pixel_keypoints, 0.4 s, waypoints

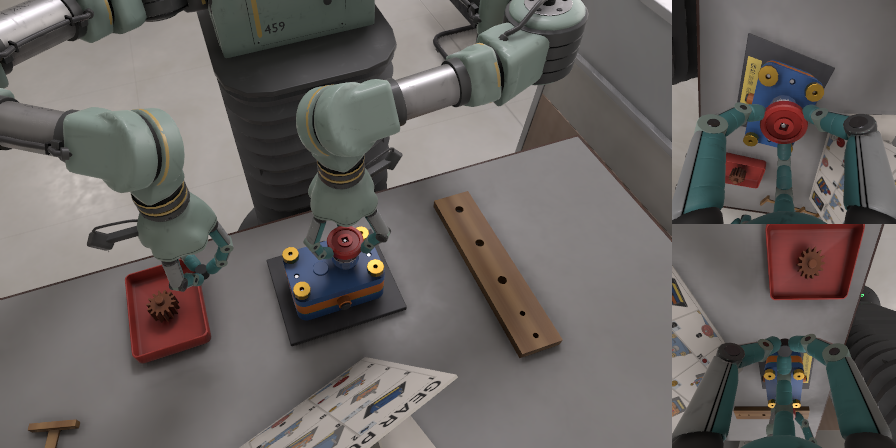R -191 64 702, 5 59 80, 21 -79 57, 12, tips 0 -13 146, 12 7 146, -13 8 146. L 14 23 757, 5 59 80, 92 28 -26, 48, tips 0 32 146, 28 -16 146, -28 -16 146. Base. Camera 763, -5 -59 -80

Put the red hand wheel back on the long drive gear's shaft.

R338489500362575505367557495t500513493i479490487m520489487 L504444503523529505492514501t500485495i482511493m519511492 B500500500
